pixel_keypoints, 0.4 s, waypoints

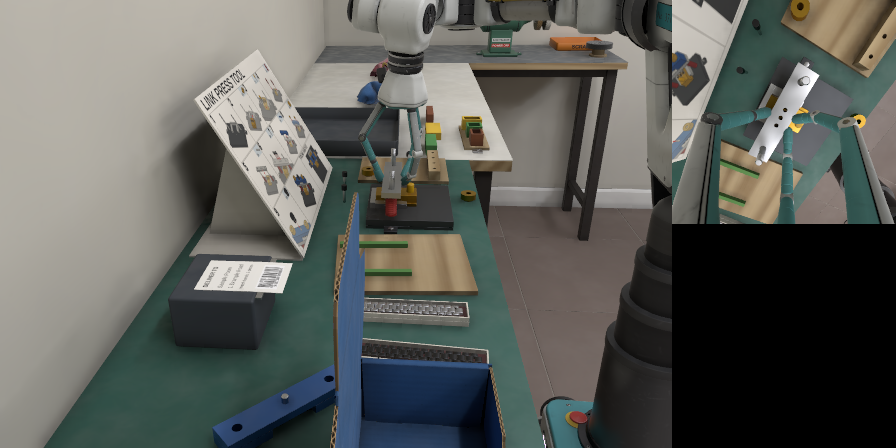R 112 -86 1132, -2 86 52, 99 8 -10, 29, tips 0 -28 199, 12 13 197, -10 13 197. Base. Camera 480, -2 -90 -43

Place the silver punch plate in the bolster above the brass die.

R564338500544428501573431500t500498500i503502500m497501500 B500500500
